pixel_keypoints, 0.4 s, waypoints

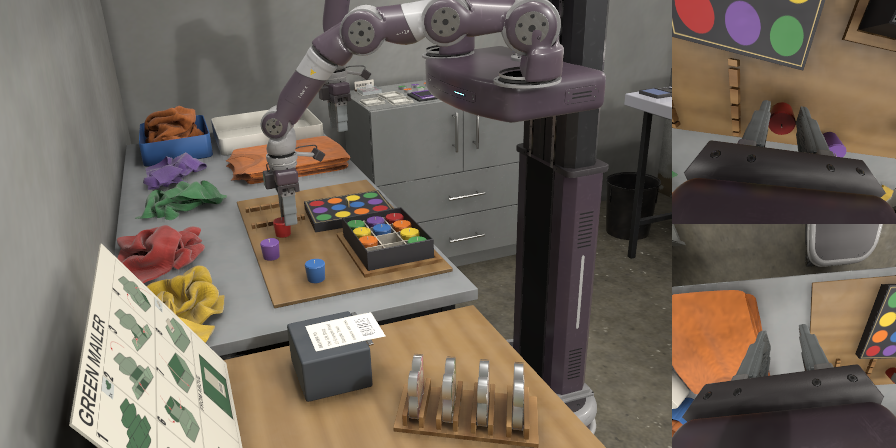R 8 -278 1809, 8 91 40, 36 34 -87, 42. L -110 -19 1497, 8 91 41, 26 38 -89, 38. Base. Camera 634, -8 -91 -40

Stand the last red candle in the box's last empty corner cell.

R498288500 L451382474460462478454453472 B500500500
